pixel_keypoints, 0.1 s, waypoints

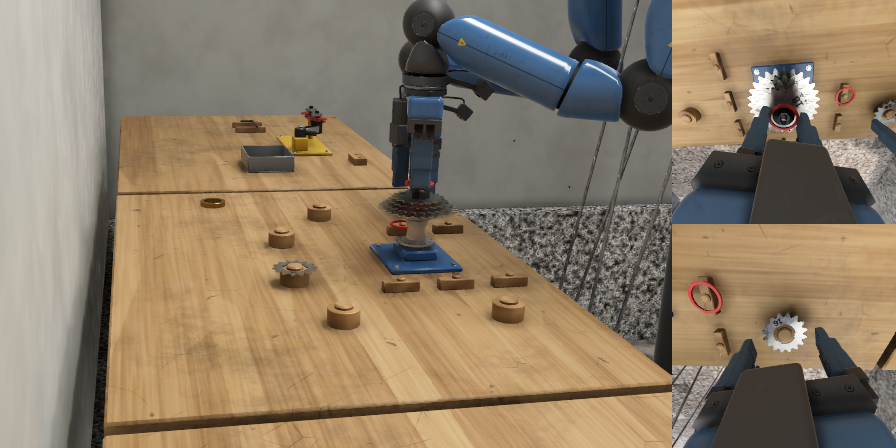R 138 -68 1616, -3 96 27, -43 -26 87, 85. L 125 -71 1352, -3 96 28, 4 -28 96, 41. Base. Camera 430, 3 -96 -27

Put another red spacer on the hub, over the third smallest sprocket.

R579346501591456501561436501 L587314501581428497583439505 B500500500
